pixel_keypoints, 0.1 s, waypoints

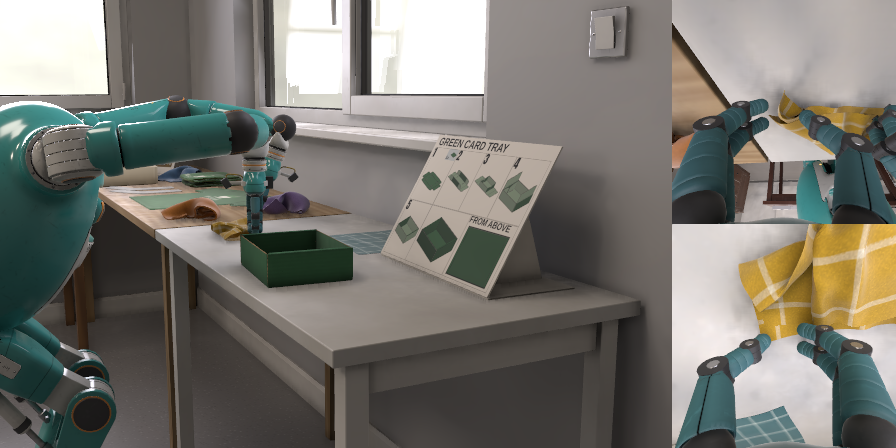R -203 12 1962, 0 99 16, -12 -16 98, 29, tips 0 -23 146, 12 22 146, -12 22 147. L -219 -38 2122, -32 94 8, 22 16 -96, 34, tips 0 26 146, 12 -25 147, -12 -25 147. Base. Camera 365, -1 -99 -17

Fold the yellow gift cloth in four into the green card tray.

R418435500419507502419503498t500500500i500499500m500500500 L432414499421479502418475498t500495498i500503499m500504499 B500500500
